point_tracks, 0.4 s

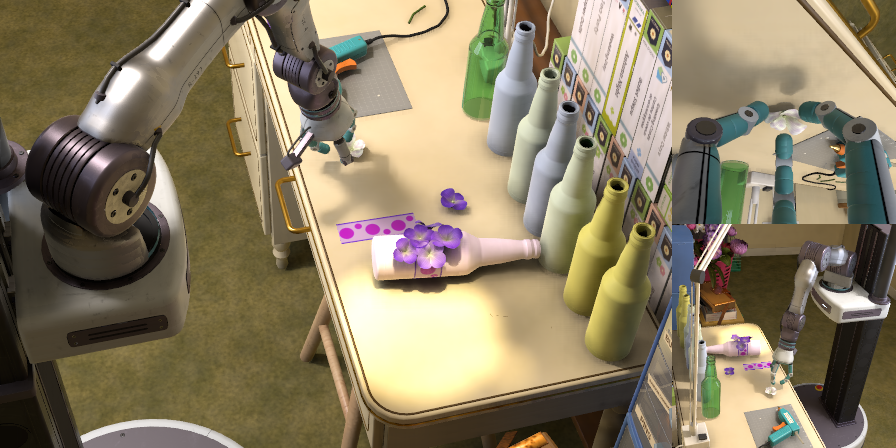R 4 -114 1669, 19 42 89, -42 -78 46, 28, tips 0 -21 123, 17 10 123, -18 10 123. Camera 1216, 1 -66 -75
0: (321.0, 105.1, 1.562)
1: (344.4, 158.3, 1.658)
2: (330.9, 134.3, 1.680)
3: (0.000, -0.021, 0.123)
4: (0.017, 0.010, 0.123)
5: (-0.018, 0.010, 0.123)

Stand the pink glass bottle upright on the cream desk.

0: (320.7, 99.3, 1.554)
1: (344.4, 153.4, 1.649)
2: (330.8, 129.3, 1.671)
3: (0.000, -0.020, 0.123)
5: (-0.017, 0.011, 0.123)
